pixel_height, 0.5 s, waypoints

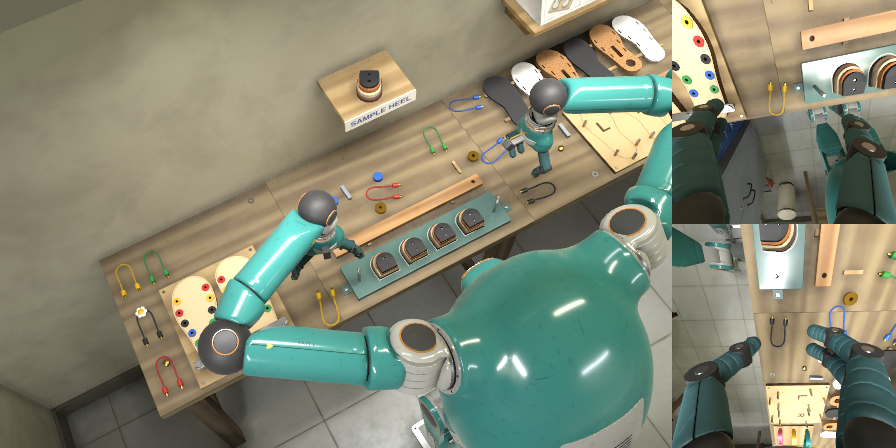R 364 1301 837, 2 100 1, -50 0 87, 51, tips 0 -35 145, 12 33 147, -12 33 147. L -94 1302 595, 0 100 0, 97 0 25, 126, tips 0 75 146, 12 -73 147, -12 -73 147. Base. Camera 1475, -5 88 47, 100 6 0

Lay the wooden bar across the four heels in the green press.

R518158178499430499487t500506500i500495500m500495500 L327256176500477500465t500482500i500524500m500523500 B500500500
